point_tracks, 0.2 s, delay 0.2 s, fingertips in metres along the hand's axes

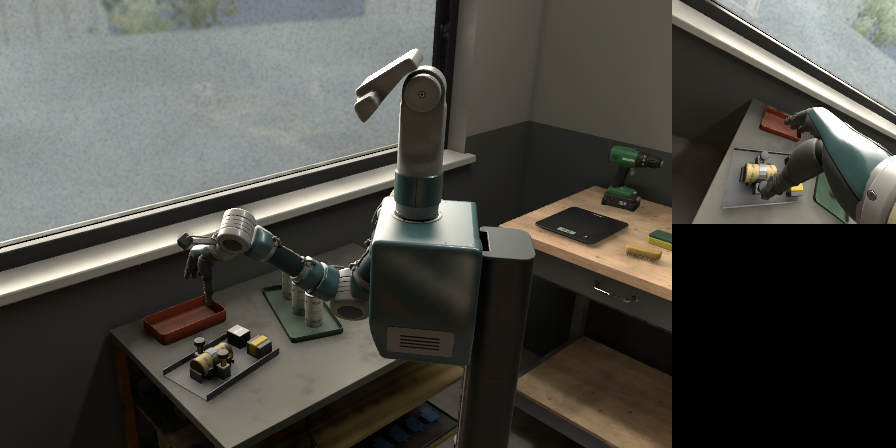R -311 143 1490, -21 89 39, -52 -44 73, 96, tips 15 -12 123, 21 106 124, 4 106 125, -13 107 122, -28 104 102. Base. Camera 1800, 1 -92 -39
0: (204.9, 239.1, 1.442)
1: (207.6, 299.3, 1.447)
2: (188.9, 273.1, 1.532)
3 thumb: (0.015, -0.012, 0.123)
4 index: (0.021, 0.106, 0.124)
5 middle: (0.004, 0.106, 0.125)
6 ring: (-0.013, 0.107, 0.122)
7 little: (-0.028, 0.104, 0.102)
base: (0.000, 0.000, 0.000)

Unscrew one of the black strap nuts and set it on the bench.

0: (217.3, 257.1, 1.483)
1: (229.6, 314.6, 1.486)
2: (210.6, 292.3, 1.577)
